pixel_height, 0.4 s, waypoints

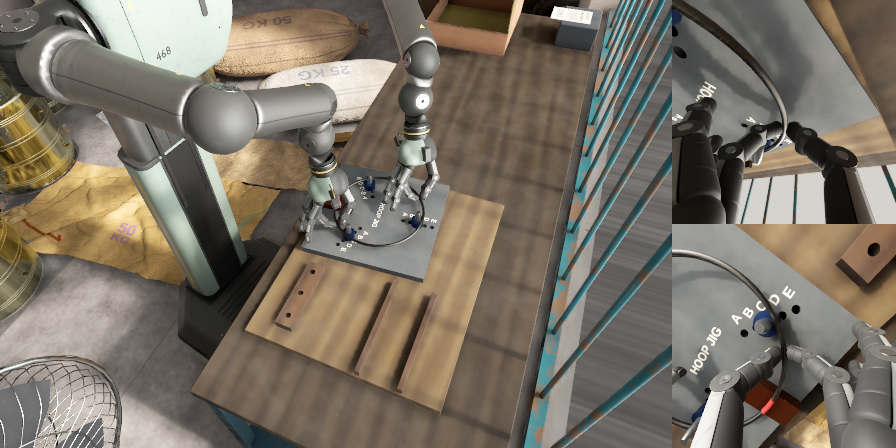R -48 866 703, 12 98 -18, -94 6 -34, 1, tips 0 -10 144, 23 78 144, 0 9 147, -23 81 144. L 153 865 776, 6 91 -41, 94 9 34, 2, tips 0 11 145, 23 -78 145, 0 -9 147, -23 -78 145. Base. Camera 929, -4 78 62, 100 6 0

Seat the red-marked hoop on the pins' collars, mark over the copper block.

R336220063500500500508t500495500i500503499m500505500r500502499 L418193065500500500508t500505500i500500500m500495500r500500500 B500500500
